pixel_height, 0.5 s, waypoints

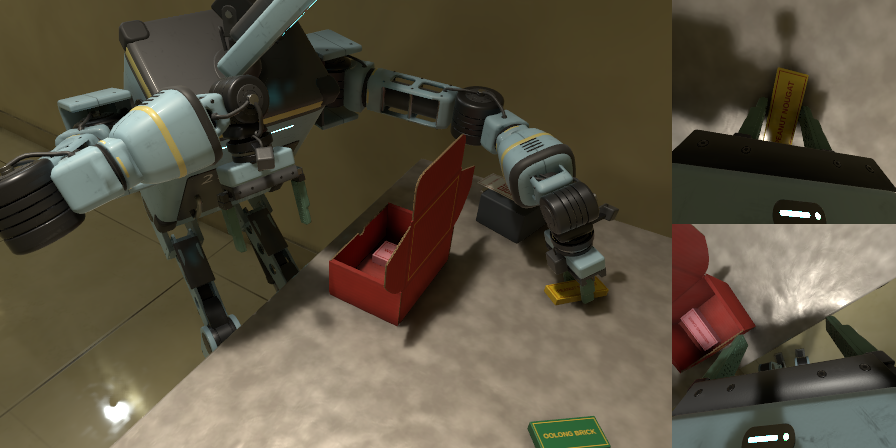R -98 532 682, 21 94 -28, -80 0 -59, 110. L 460 709 738, 36 93 8, 25 -1 -97, 46. Base. Camera 727, 0 61 79, 100 0 0

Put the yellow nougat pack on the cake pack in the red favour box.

L579280033500500500482 B500500500
